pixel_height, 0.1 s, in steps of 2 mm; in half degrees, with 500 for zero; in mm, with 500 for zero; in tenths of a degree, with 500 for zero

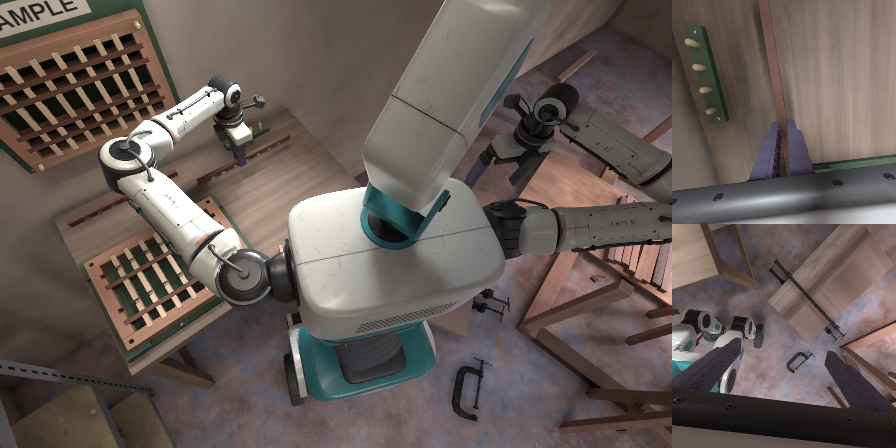R 453 690 512, 0 100 0, 97 0 24, 128. L -214 854 673, 0 100 2, 62 2 -78, 11. Base. Camera 1729, 8 87 48, 100 -9 0

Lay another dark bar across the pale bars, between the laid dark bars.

R489183519500500500500 L231172437499500500489 B500500500
